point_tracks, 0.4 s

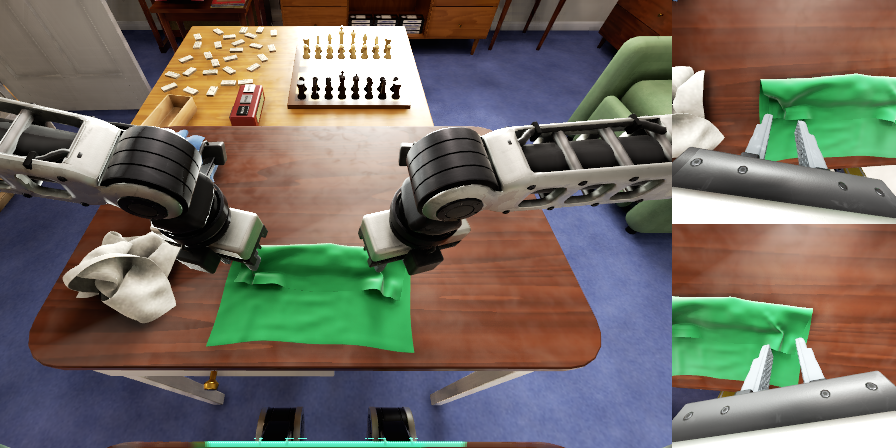R 82 51 439, -6 44 90, 96 -21 16, 32. L -138 49 441, 5 44 90, 96 21 -16, 32. Base. Head 0 54. Camera 1264, 0 -58 -81
0: (416.7, 221.8, 0.332)
1: (374.8, 262.8, 0.435)
2: (408.9, 254.3, 0.444)
10: (201.9, 220.5, 0.333)
11: (255.6, 261.5, 0.437)
12: (222.7, 253.3, 0.445)
base: (0.000, 0.000, 0.000)
head: (0.000, 0.950)

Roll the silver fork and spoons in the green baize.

0: (415.8, 194.1, 0.341)
1: (375.1, 250.9, 0.435)
2: (403.7, 235.4, 0.452)
10: (202.9, 193.3, 0.342)
11: (255.0, 249.9, 0.436)
12: (228.2, 234.9, 0.453)
head: (0.002, 0.952)
